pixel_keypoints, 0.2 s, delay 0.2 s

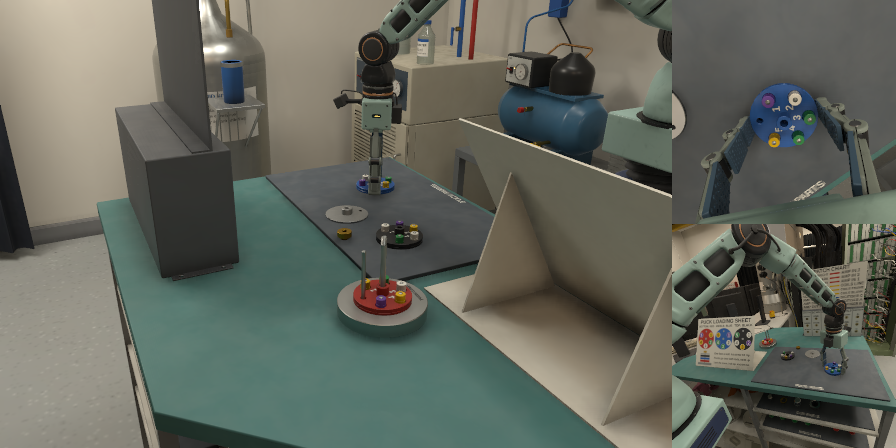R 87 -99 1301, 0 91 41, 10 -41 91, 82. Base. Camera 470, 0 -91 -41

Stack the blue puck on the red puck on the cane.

R538330478535423482538402476
